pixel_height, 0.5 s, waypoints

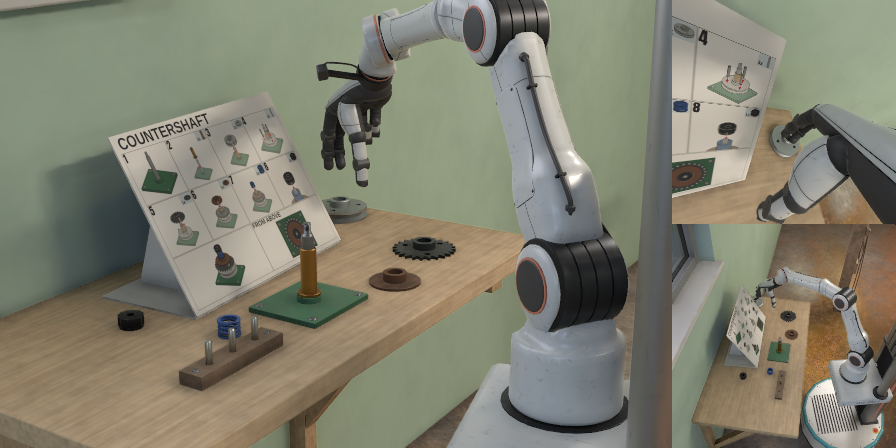R 13 512 1991, -1 100 -1, -35 1 94, 120, tips 21 -5 177, 34 137 178, 9 137 178, -14 57 94, -30 55 84. Base. Camera 652, -1 30 95, 100 2 0

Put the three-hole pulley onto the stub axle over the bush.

R340171099502500500499t500500500i500500500m500500500r500500500l500500500
